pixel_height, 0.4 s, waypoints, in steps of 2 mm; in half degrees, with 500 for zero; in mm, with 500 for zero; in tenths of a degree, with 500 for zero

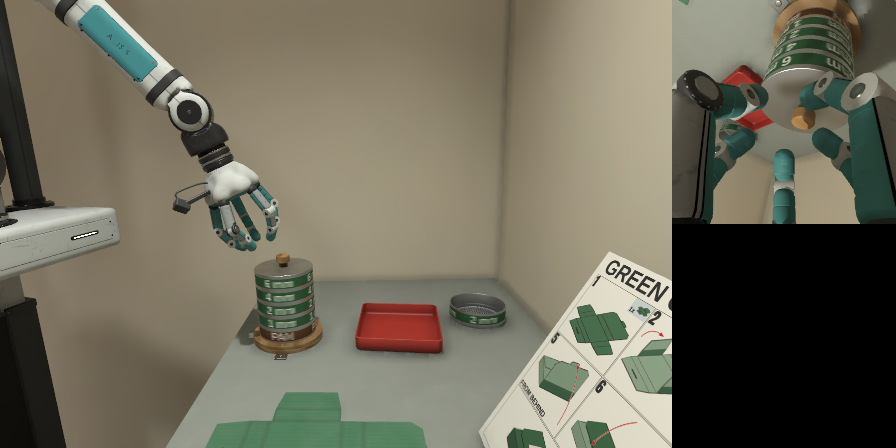R -159 185 754, 37 93 7, 22 -16 96, 48, tips 0 -33 146, 31 -10 146, 19 26 146, -19 26 146, -31 -10 146. Base. Camera 1240, -1 21 98, 100 4 0

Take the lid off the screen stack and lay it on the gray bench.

R272234525510519502485t500505500i494502498m497495498r503495498l506502498
